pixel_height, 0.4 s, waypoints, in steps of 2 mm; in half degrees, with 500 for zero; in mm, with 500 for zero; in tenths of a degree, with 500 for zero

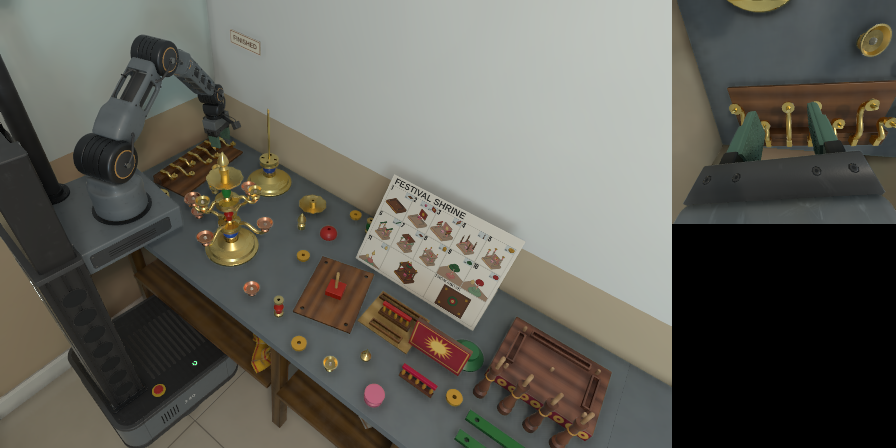R -348 988 1411, 10 99 -3, -37 1 -93, 54. Base. Camera 1879, 7 70 71, 100 -9 0

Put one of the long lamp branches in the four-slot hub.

R203138430516512536488 B500500500
